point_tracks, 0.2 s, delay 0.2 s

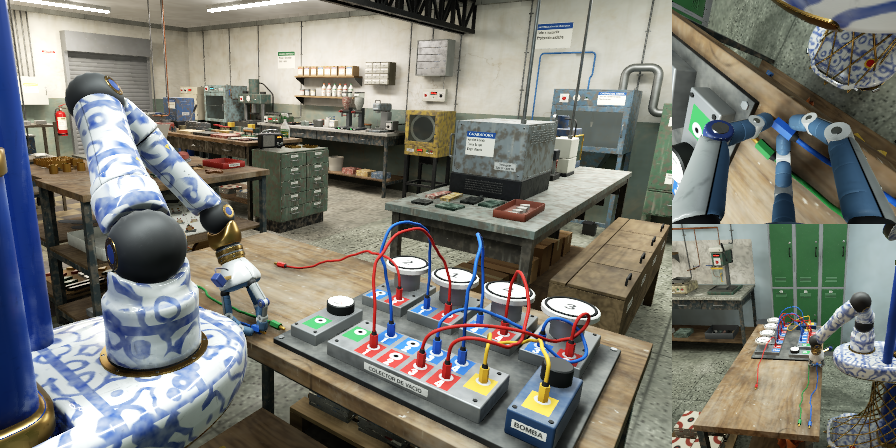R -170 218 1023, 35 93 -10, -66 32 68, 20, tips 0 -23 146, 14 7 146, -14 7 146. Base. Camera 1363, 3 -96 -26
0: (236.4, 272.5, 1.035)
1: (260.4, 324.0, 1.010)
2: (250.1, 327.3, 1.037)
3: (0.000, -0.023, 0.146)
4: (0.014, 0.007, 0.146)
5: (-0.014, 0.007, 0.146)
base: (0.000, 0.000, 0.000)

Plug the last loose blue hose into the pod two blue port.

0: (227.6, 278.0, 1.060)
1: (256.8, 321.6, 1.017)
2: (251.9, 326.9, 1.032)
3: (0.000, -0.022, 0.146)
4: (0.011, 0.007, 0.145)
5: (-0.010, 0.006, 0.145)
